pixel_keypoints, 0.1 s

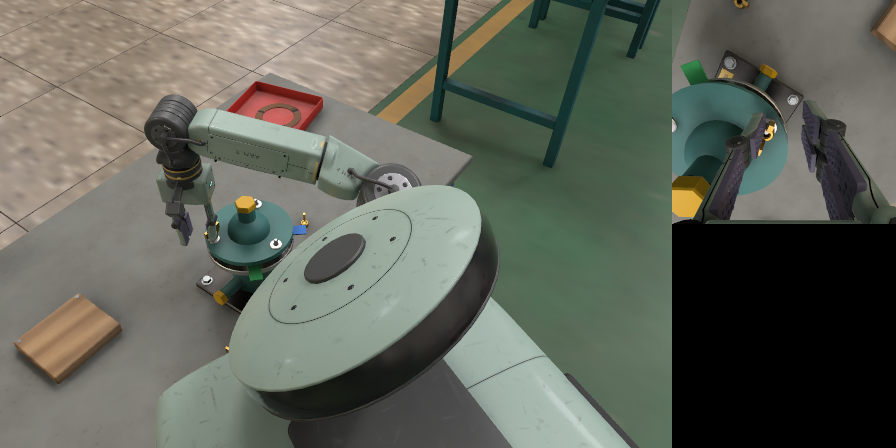R -256 14 1133, 1 70 71, -100 -6 7, 37. Base. Camera 1004, 0 -70 -71

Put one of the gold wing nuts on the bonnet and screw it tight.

R343432504367505504341502503 B500500500
